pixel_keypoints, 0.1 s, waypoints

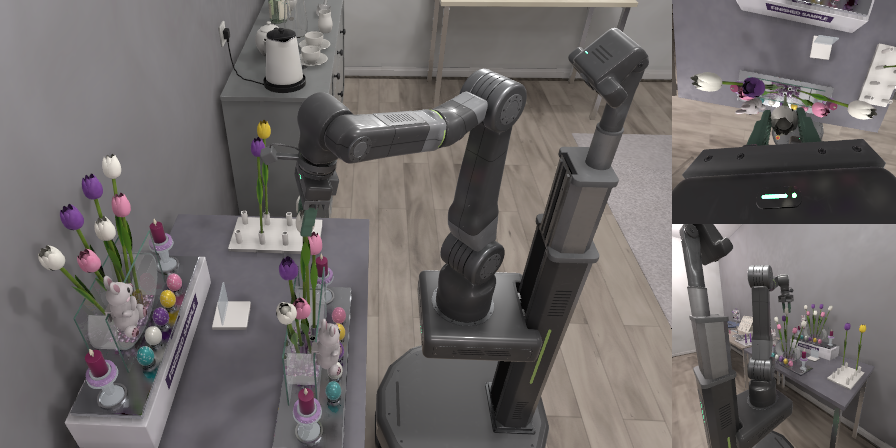R -61 -2 1074, -19 78 60, -20 -63 75, 35. Base. Camera 1123, -1 -77 -64

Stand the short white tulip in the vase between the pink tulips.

R478436515470522516466499512 B500500500
